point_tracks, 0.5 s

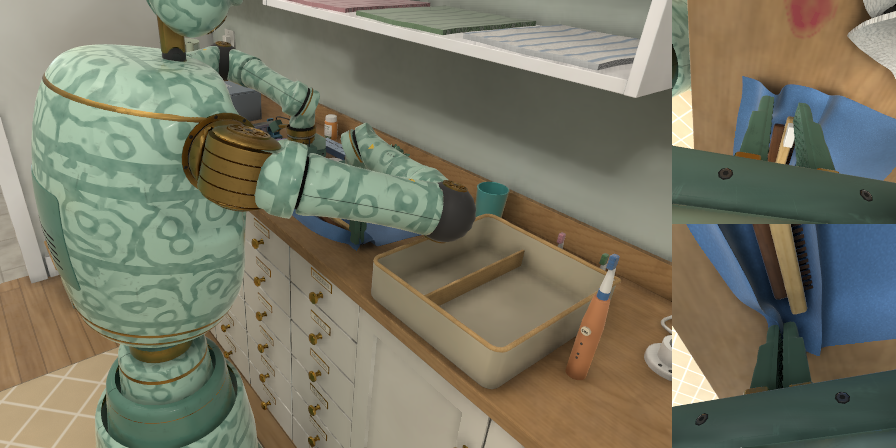R 46 28 1126, -3 87 49, 82 -26 51, 2. L -84 -92 1264, -3 87 49, 81 -27 52, 20. Base. Camera 600, 3 -87 -49
0: (359.0, 185.8, 1.068)
1: (352.3, 237.5, 1.121)
2: (360.4, 234.6, 1.132)
10: (300.2, 138.4, 1.205)
11: (307.5, 183.4, 1.275)
12: (293.6, 187.2, 1.254)
base: (0.000, 0.000, 0.000)

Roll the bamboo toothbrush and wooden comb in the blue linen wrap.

0: (359.0, 185.9, 1.068)
1: (352.4, 237.5, 1.121)
2: (360.2, 234.7, 1.132)
10: (300.4, 135.9, 1.202)
11: (307.6, 181.2, 1.272)
12: (293.6, 184.9, 1.251)
